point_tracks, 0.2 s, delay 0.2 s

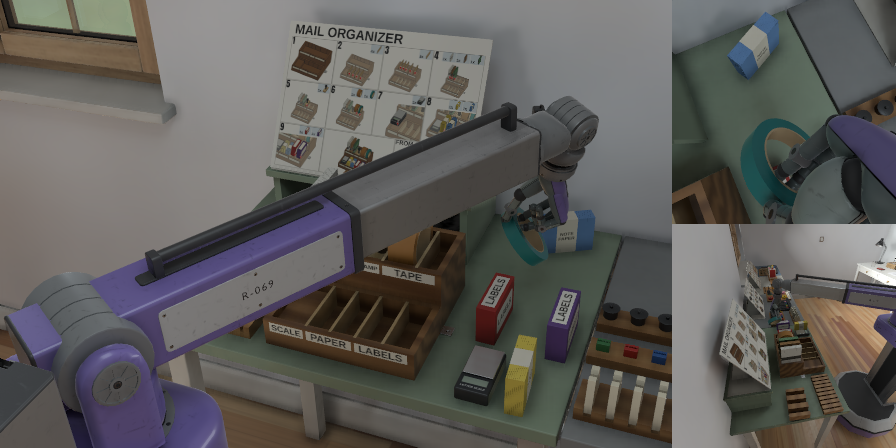R 306 -7 1538, -67 54 51, 74 45 51, 11, tips 15 35 122, 24 61 123, 5 60 123, -8 29 64, -17 31 56. Base. Camera 1822, -7 -84 -54
0: (568.8, 179.5, 1.477)
1: (506.9, 214.8, 1.530)
2: (518.5, 222.9, 1.546)
3: (0.015, 0.035, 0.122)
4: (0.024, 0.061, 0.123)
5: (0.005, 0.060, 0.123)
6: (-0.008, 0.029, 0.064)
7: (-0.017, 0.031, 0.056)
base: (0.000, 0.000, 0.000)

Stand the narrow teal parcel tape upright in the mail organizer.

0: (558.2, 179.7, 1.464)
1: (488.9, 199.1, 1.515)
2: (494.2, 207.0, 1.525)
3: (0.017, 0.056, 0.112)
4: (0.022, 0.050, 0.120)
5: (0.005, 0.048, 0.117)
6: (-0.008, 0.029, 0.062)
7: (-0.016, 0.031, 0.058)
